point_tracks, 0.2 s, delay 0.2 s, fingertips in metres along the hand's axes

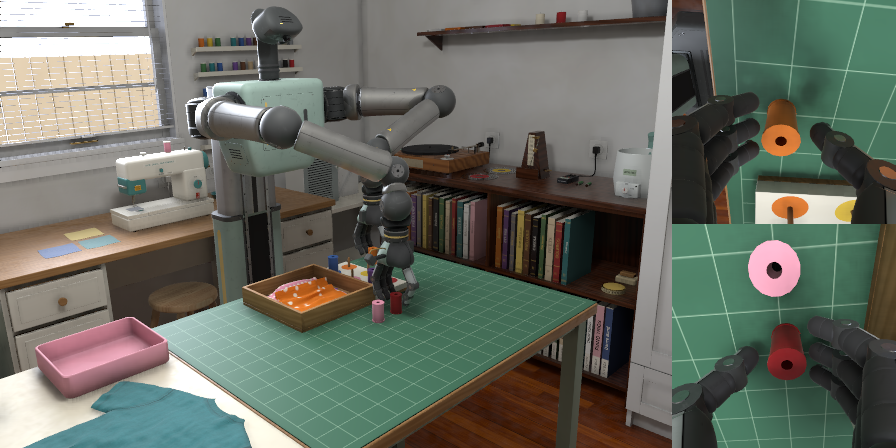R 149 179 1502, 3 96 27, -67 -18 72, 41, tips 0 -30 145, 23 28 147, 0 28 147, -23 29 146. L 116 79 1864, 3 96 26, 68 17 -72, 41, tips 0 31 145, 23 -28 146, 0 -28 147, -23 -28 147. Base. Camera 624, -4 -96 -27
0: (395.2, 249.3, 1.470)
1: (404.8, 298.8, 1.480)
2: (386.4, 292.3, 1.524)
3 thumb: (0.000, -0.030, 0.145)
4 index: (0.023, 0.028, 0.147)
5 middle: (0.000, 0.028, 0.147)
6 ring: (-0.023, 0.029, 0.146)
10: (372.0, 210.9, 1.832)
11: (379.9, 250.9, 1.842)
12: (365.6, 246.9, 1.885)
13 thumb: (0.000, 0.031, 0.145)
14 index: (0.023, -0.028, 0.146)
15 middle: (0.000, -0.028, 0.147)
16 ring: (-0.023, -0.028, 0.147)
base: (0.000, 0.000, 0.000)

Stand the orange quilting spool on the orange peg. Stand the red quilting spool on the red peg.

0: (395.2, 249.3, 1.470)
1: (402.6, 298.0, 1.485)
2: (388.4, 293.0, 1.519)
3 thumb: (0.000, -0.024, 0.145)
4 index: (0.023, 0.021, 0.147)
5 middle: (0.000, 0.022, 0.147)
6 ring: (-0.023, 0.023, 0.146)
10: (372.0, 210.9, 1.832)
11: (376.5, 249.9, 1.852)
12: (368.9, 247.8, 1.875)
13 thumb: (0.000, 0.021, 0.145)
14 index: (0.023, -0.019, 0.146)
15 middle: (0.000, -0.019, 0.147)
16 ring: (-0.023, -0.019, 0.147)
